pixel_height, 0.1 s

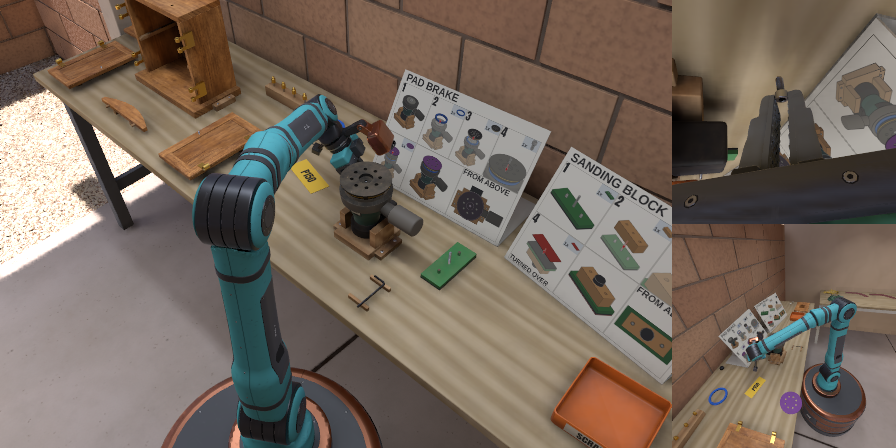R 31 1028 1176, 55 82 -14, 25 0 97, 9. Base. Camera 1084, -4 71 70, 100 5 0

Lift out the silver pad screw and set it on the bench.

R367184033500500500491 B500500500
